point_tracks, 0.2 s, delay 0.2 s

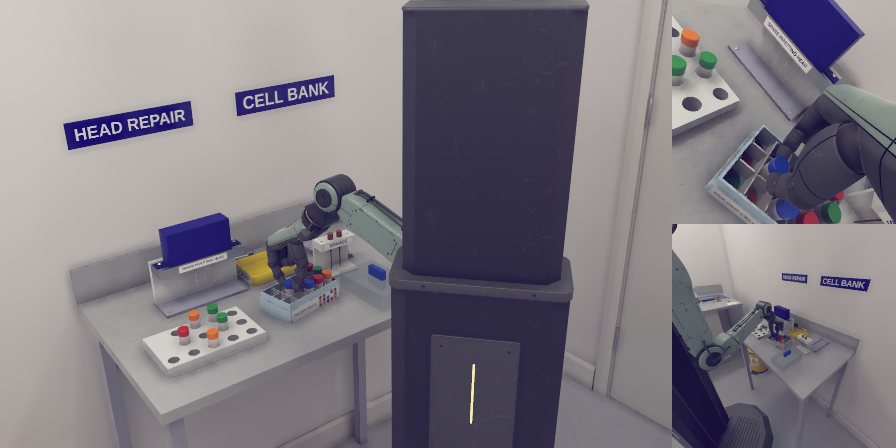R -106 129 1597, 3 91 41, -82 -21 53, 8, tips 20 36 148, 21 74 149, 8 54 76, -13 52 67. Base. Camera 821, -4 -92 -40
0: (284.8, 231.7, 1.548)
1: (293.1, 281.4, 1.590)
2: (283.2, 278.3, 1.605)
3: (0.020, 0.036, 0.148)
4: (0.021, 0.074, 0.149)
5: (0.008, 0.054, 0.076)
6: (-0.013, 0.052, 0.067)
base: (0.000, 0.000, 0.000)

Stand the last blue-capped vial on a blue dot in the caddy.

0: (285.2, 232.6, 1.549)
1: (292.0, 281.8, 1.593)
2: (285.1, 279.6, 1.603)
3: (0.020, 0.045, 0.146)
4: (0.022, 0.065, 0.147)
5: (0.008, 0.053, 0.077)
